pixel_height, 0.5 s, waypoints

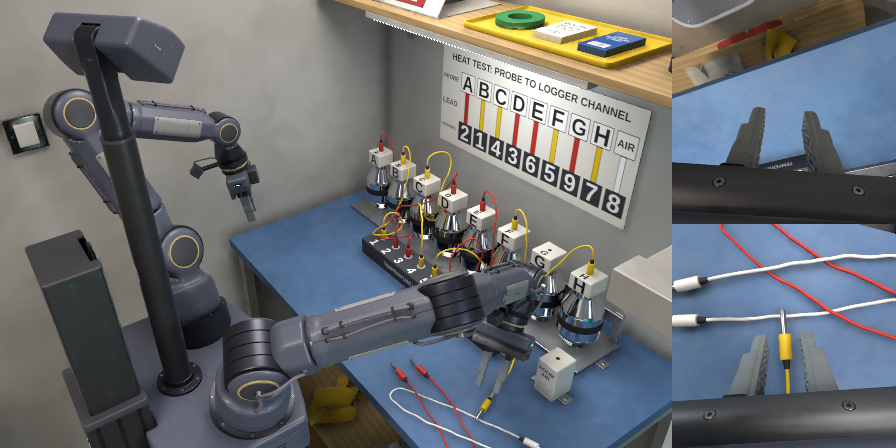R 265 966 891, -33 83 -45, -81 0 58, 26. L -243 768 1280, 17 98 2, -13 0 99, 32. Base. Camera 1030, -3 54 84, 100 5 0

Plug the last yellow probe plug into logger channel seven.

R487399017500500500499 L250211262 B500500500
